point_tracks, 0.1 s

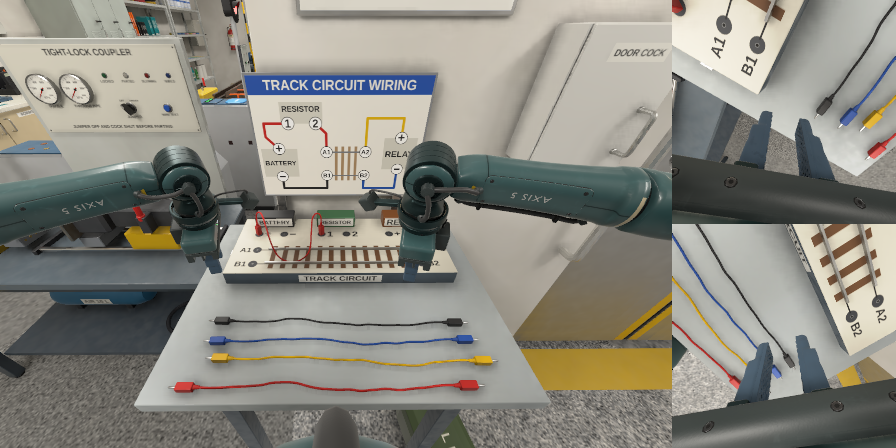R 138 80 475, 9 70 71, 28 -70 66, 26. L -240 73 512, -10 69 71, 26 71 -65, 26. Base. Head 0 37. Camera 1318, 0 -80 -60
0: (418.9, 220.3, 0.390)
1: (408.5, 276.8, 0.460)
2: (410.6, 256.7, 0.490)
10: (198.3, 216.8, 0.427)
11: (214.3, 269.1, 0.497)
12: (215.3, 250.7, 0.527)
base: (0.000, 0.000, 0.000)
head: (0.001, 0.645)

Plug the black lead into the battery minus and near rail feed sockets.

0: (430.1, 230.8, 0.387)
1: (429.3, 288.8, 0.449)
2: (427.9, 267.6, 0.481)
10: (208.7, 228.3, 0.420)
11: (213.1, 282.1, 0.482)
12: (216.4, 262.5, 0.514)
